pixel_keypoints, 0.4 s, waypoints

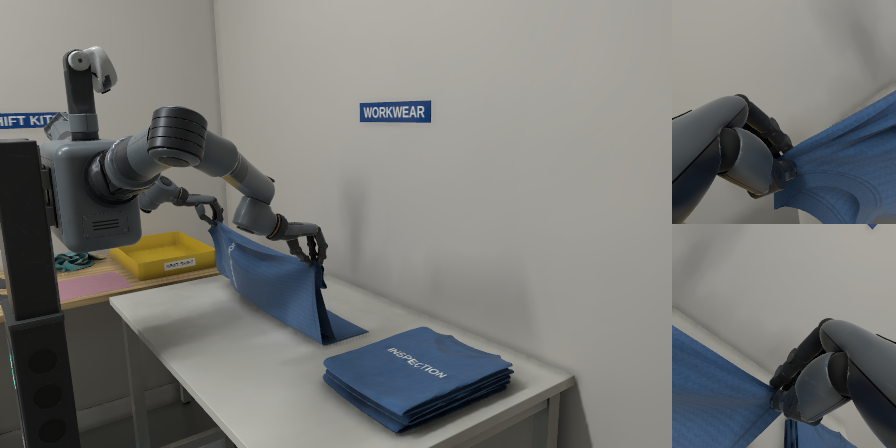R -58 88 1406, 35 84 41, 74 -52 42, 3, tips 15 32 124, 24 50 125, 6 53 127, -13 48 121. L -414 -5 1906, 35 84 42, -73 52 -43, 1, tips 19 -41 121, 25 -59 125, 6 -58 125, -13 -51 121. Base. Camera 1405, -3 -98 -20

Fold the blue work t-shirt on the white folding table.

R457493499473555501478549498t506532486i498480490m500487493r500500500 L360460497375505499377503496t502478490i498519492m500510495r500500500
